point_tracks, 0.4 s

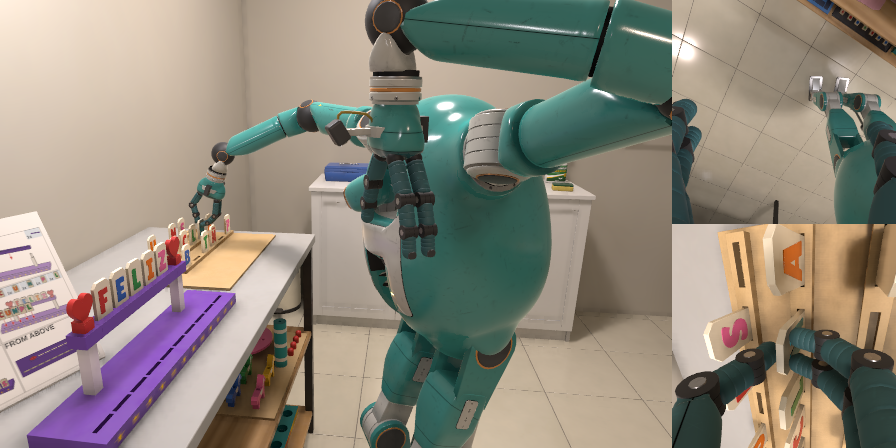R -436 -12 1540, -37 88 30, 92 40 -1, 6, tips 0 -12 146, 12 12 146, -12 11 147. L 67 3 585, 0 96 27, -32 -26 91, 126, tips 0 75 145, 12 -74 147, -12 -74 147. Base. Camera 488, 0 -96 -27
0: (211.3, 186.0, 1.504)
1: (196.7, 217.8, 1.541)
2: (204.0, 221.0, 1.540)
3: (0.000, -0.012, 0.146)
4: (0.012, 0.012, 0.146)
5: (-0.012, 0.011, 0.147)
10: (393.1, 126.2, 0.552)
11: (366.9, 211.3, 0.651)
12: (417.8, 243.2, 0.518)
13: (0.000, 0.075, 0.145)
14: (0.012, -0.074, 0.147)
15: (-0.012, -0.074, 0.147)
base: (0.000, 0.000, 0.000)

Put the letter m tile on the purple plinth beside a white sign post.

0: (212.2, 184.5, 1.502)
1: (198.3, 216.7, 1.539)
2: (204.0, 219.1, 1.538)
3: (0.000, -0.006, 0.143)
4: (0.012, 0.008, 0.146)
5: (-0.012, 0.005, 0.145)
